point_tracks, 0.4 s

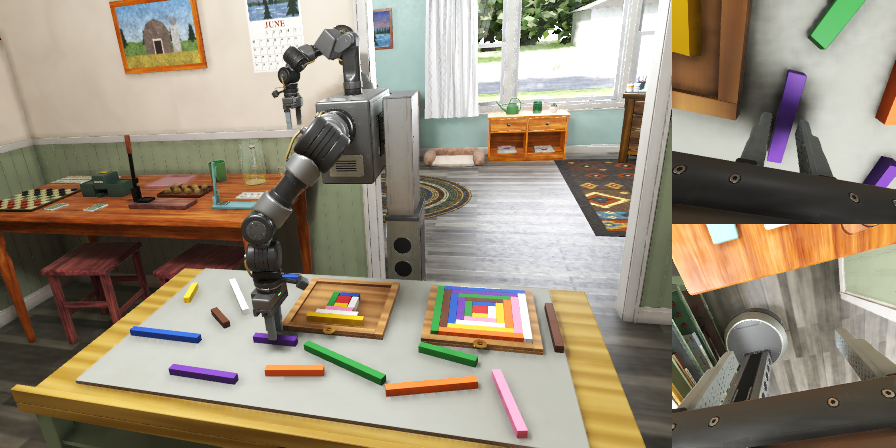R -183 -440 2105, 8 93 35, 27 -36 89, 110. L -154 271 1209, 8 93 35, -27 36 -89, 28. Base. Camera 711, -8 -93 -35
0: (290.5, 95.3, 2.063)
1: (288.3, 125.8, 2.047)
2: (298.6, 120.7, 2.163)
10: (268.3, 287.9, 1.167)
11: (270.6, 335.3, 1.187)
12: (278.0, 324.7, 1.230)
base: (0.000, 0.000, 0.000)

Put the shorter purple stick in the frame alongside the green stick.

0: (290.4, 95.3, 2.062)
1: (288.2, 125.9, 2.046)
2: (298.5, 120.8, 2.163)
10: (268.6, 290.7, 1.169)
11: (270.9, 338.0, 1.189)
12: (278.3, 327.4, 1.232)
